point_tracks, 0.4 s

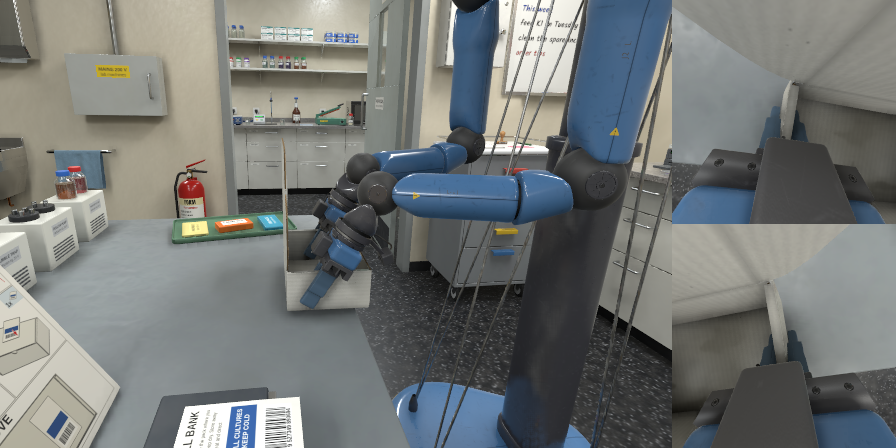R -59 62 927, -54 82 18, -15 -30 94, 13. L -48 131 711, -55 82 18, -15 -31 94, 13. Base. Camera 1152, 2 -95 -30
0: (337.3, 206.8, 0.905)
1: (310.4, 252.0, 0.911)
2: (309.1, 246.8, 0.942)
10: (345.0, 241.6, 0.690)
11: (307.5, 291.2, 0.727)
12: (309.1, 300.1, 0.696)
base: (0.000, 0.000, 0.000)

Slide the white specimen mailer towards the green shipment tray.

0: (335.2, 207.3, 0.906)
1: (308.8, 252.3, 0.915)
2: (307.8, 247.8, 0.942)
10: (342.9, 241.7, 0.693)
11: (305.8, 291.8, 0.728)
12: (307.1, 299.4, 0.701)
base: (0.060, -0.048, 0.000)
